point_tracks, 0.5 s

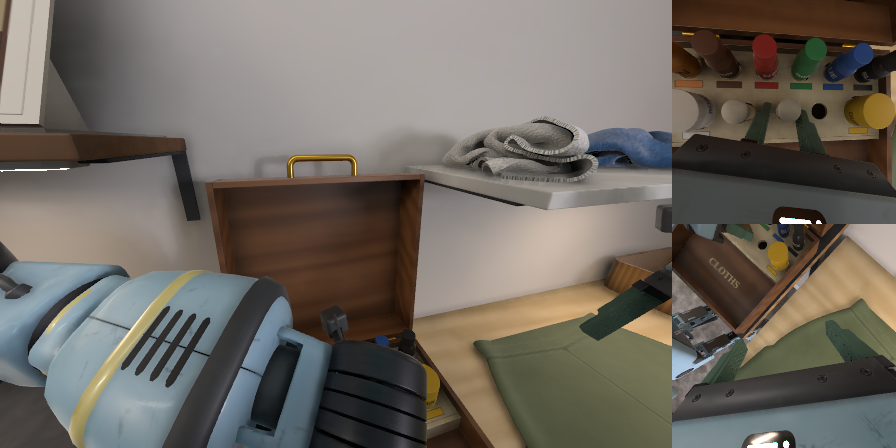R 302 148 223, -43 79 44, 34 -32 89, 110. L 18 256 304, -2 64 77, 100 -2 4, 36. Base. Head -9 20. Camera 394, 0 -94 -34
0: (800.4, 293.4, 0.170)
1: (713.4, 450.9, 0.166)
2: (593.1, 324.5, 0.281)
10: (356.2, 412.2, 0.212)
11: (368.6, 410.3, 0.305)
12: (327.8, 412.7, 0.303)
base: (0.000, 0.000, 0.000)
head: (-0.149, 0.350)

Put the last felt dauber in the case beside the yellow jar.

0: (799.9, 293.3, 0.170)
1: (713.0, 450.6, 0.166)
2: (593.0, 324.5, 0.281)
10: (358.3, 398.7, 0.193)
11: (370.9, 401.1, 0.286)
12: (327.4, 403.6, 0.284)
